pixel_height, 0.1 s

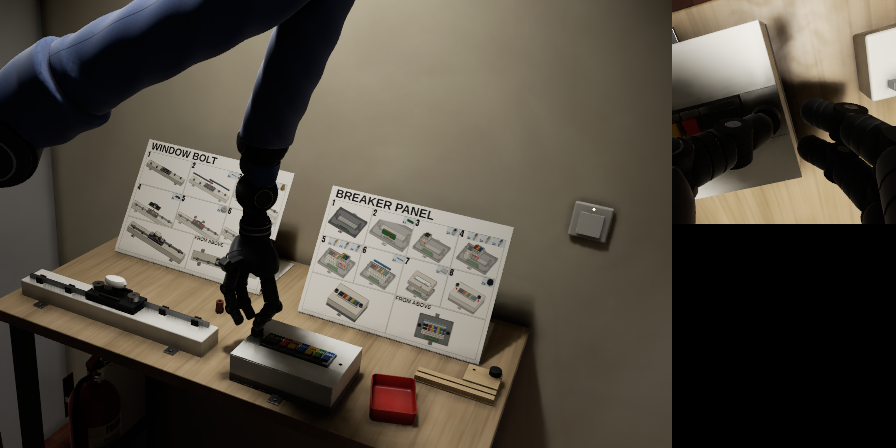R -98 726 1182, 1 100 1, -75 0 66, 19, tips 0 -20 176, 15 21 179, -15 22 178. Base. Camera 829, 4 40 92, 100 -9 0

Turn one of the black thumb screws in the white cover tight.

R253317099500549501505t500496502i500500500m500500500 B500500500
